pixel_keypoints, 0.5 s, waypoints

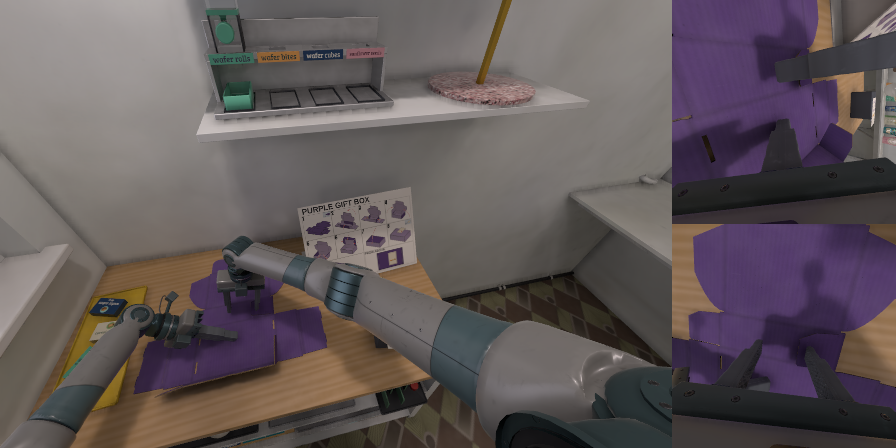R -303 269 867, -19 75 63, 95 -1 30, 72. L -316 343 813, 73 38 58, 65 -65 -39, 0. Base. Camera 819, 0 -74 -67

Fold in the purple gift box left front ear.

R413561444404602458435594450 L341633397380652425375656420
